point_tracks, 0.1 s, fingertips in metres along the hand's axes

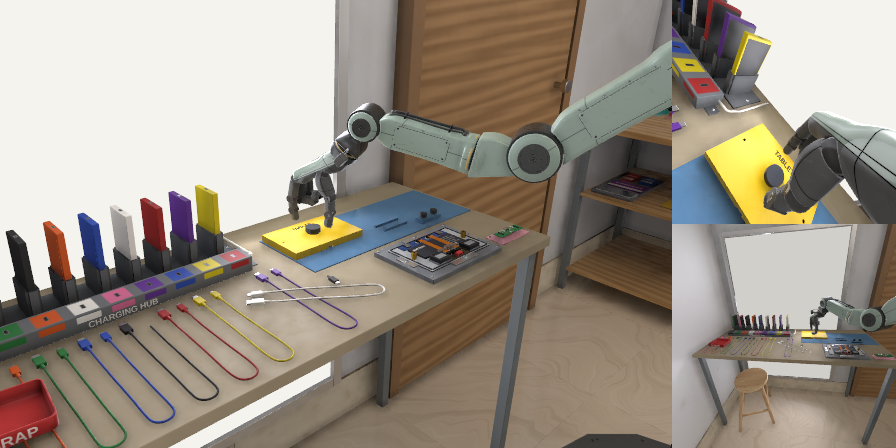R -55 -18 1376, -1 92 39, -88 -19 42, 43, tips 19 14 150, 19 101 152, 8 52 90, -14 48 80. Base. Camera 1388, 1 -92 -39
0: (310.7, 165.5, 1.329)
1: (323.0, 218.0, 1.363)
2: (299.2, 212.8, 1.390)
3 thumb: (0.019, 0.014, 0.150)
4 index: (0.019, 0.101, 0.152)
5 middle: (0.008, 0.052, 0.090)
6 ring: (-0.014, 0.048, 0.080)
base: (0.000, 0.000, 0.000)

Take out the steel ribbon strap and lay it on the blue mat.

0: (310.7, 165.5, 1.329)
1: (329.9, 219.5, 1.355)
2: (292.6, 211.4, 1.397)
3 thumb: (0.019, -0.012, 0.148)
4 index: (0.019, 0.123, 0.149)
5 middle: (0.008, 0.052, 0.089)
6 ring: (-0.014, 0.048, 0.079)
